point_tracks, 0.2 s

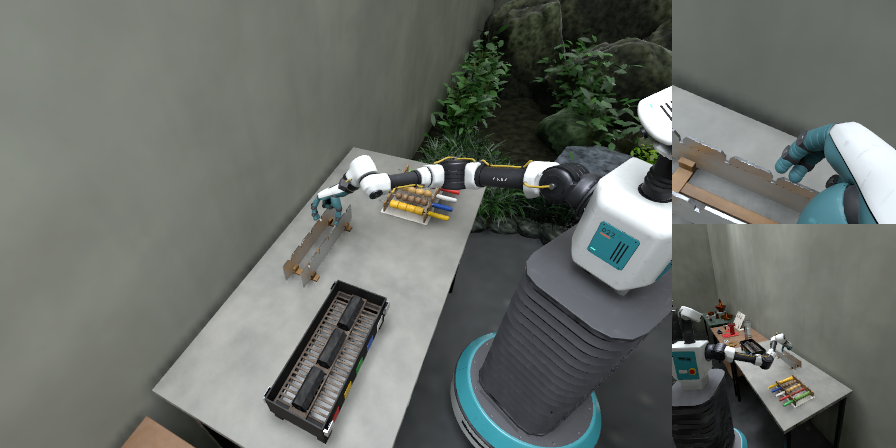R -33 -17 1282, -10 89 44, -89 -28 37, 58, tips 15 10 124, 24 83 125, 6 83 125, -10 40 66, -21 39 59. Base. Camera 1030, -6 -72 -69
0: (328.5, 184.7, 1.230)
1: (335.6, 221.1, 1.267)
2: (315.3, 214.9, 1.296)
3: (0.015, 0.010, 0.124)
4: (0.024, 0.083, 0.125)
5: (0.006, 0.083, 0.125)
6: (-0.010, 0.040, 0.066)
7: (-0.021, 0.039, 0.059)
base: (0.000, 0.000, 0.000)

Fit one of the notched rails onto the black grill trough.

0: (328.7, 187.5, 1.235)
1: (333.4, 222.9, 1.276)
2: (317.9, 218.1, 1.299)
3: (0.015, 0.023, 0.124)
4: (0.024, 0.071, 0.125)
5: (0.006, 0.071, 0.125)
7: (-0.021, 0.039, 0.060)
